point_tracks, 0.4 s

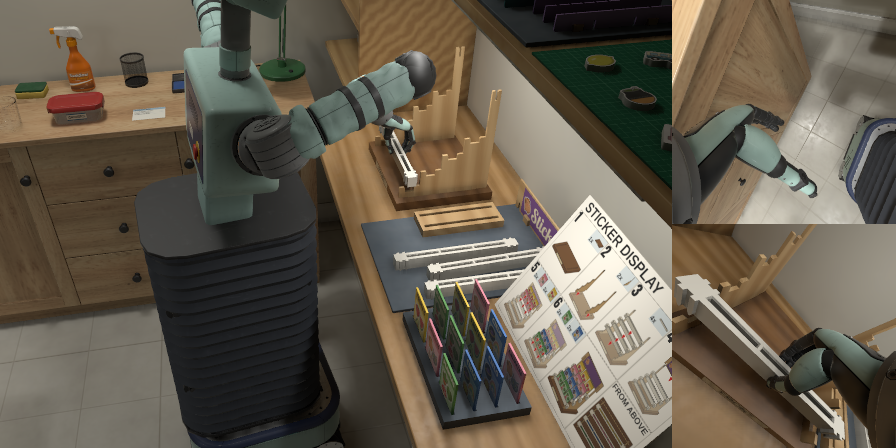R 159 -194 1699, 0 78 62, 98 -12 15, 18, tips 13 24 105, 17 55 106, 3 55 106. L -315 -188 2013, -6 100 6, -10 5 -99, 81, tips 13 10 103, 18 -89 104, 3 -90 105. Base. Camera 1844, -1 -79 -62
0: (399.1, 106.8, 1.625)
1: (389.2, 148.9, 1.697)
2: (403.3, 147.4, 1.702)
3: (0.013, 0.024, 0.105)
4: (0.017, 0.055, 0.106)
5: (0.003, 0.055, 0.106)
10: (234.4, 122.4, 2.006)
11: (228.2, 161.0, 1.963)
12: (236.5, 162.4, 2.063)
13: (0.013, 0.010, 0.103)
14: (0.018, -0.089, 0.104)
15: (0.003, -0.090, 0.105)
base: (0.000, 0.000, 0.000)

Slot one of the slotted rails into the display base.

0: (398.8, 108.5, 1.629)
1: (391.8, 150.5, 1.700)
2: (400.3, 149.6, 1.704)
3: (0.013, 0.034, 0.103)
4: (0.017, 0.050, 0.104)
5: (0.003, 0.052, 0.106)
10: (234.3, 122.4, 2.006)
11: (228.1, 161.0, 1.963)
12: (236.4, 162.4, 2.063)
